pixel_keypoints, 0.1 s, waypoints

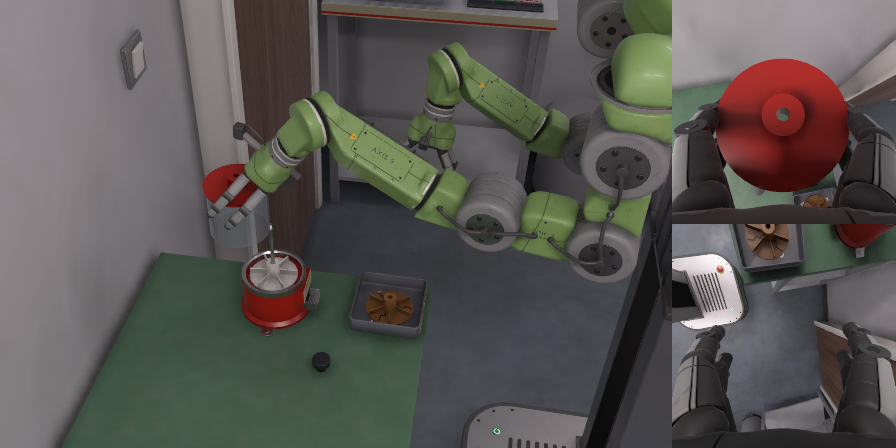R 169 -91 1677, -19 81 55, -93 -32 15, 126, tips 18 -74 147, 18 74 147, -18 74 147, -18 -74 147. L -172 -50 1455, -57 45 69, 38 -60 70, 116, tips 19 65 147, 18 -67 147, -18 -60 147, -18 58 148. Base. Camera 1212, -1 -76 -65

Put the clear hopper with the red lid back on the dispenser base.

R595357500614449500547416500 L455397509436419506404476515t500491502i500512503m500512501r500489501 B500500500
